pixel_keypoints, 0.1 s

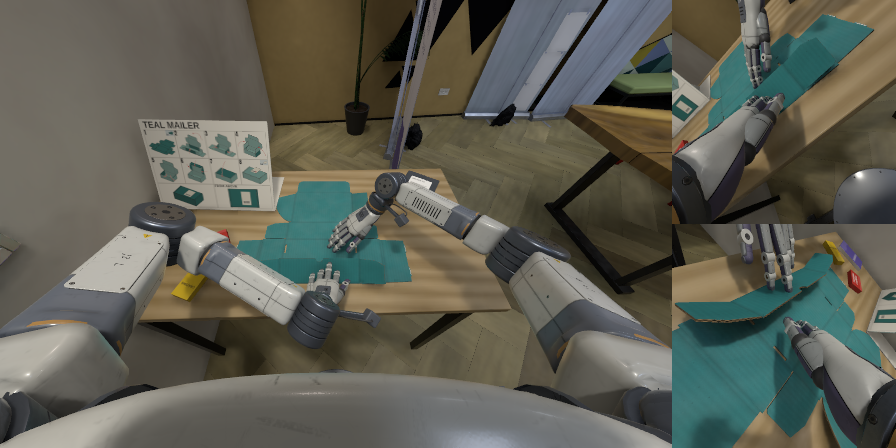R 88 59 739, 17 61 77, -95 32 -5, 31, tips 55 104 74, 27 143 97, 3 155 100, -17 145 97, -40 123 85. L -15 223 592, 0 70 71, -8 71 -70, 34, tips 55 -104 75, 27 -143 97, 3 -163 87, -18 -145 98, -40 -123 85. Base. Head 0 52. Camera 1401, 0 -62 -78

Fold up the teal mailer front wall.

R520499525532528517522534521i500500500m512469524r500500500l500500500 L493580541492632527493612513t500500500i501499500m505512516r500500500l500500500 B500500500
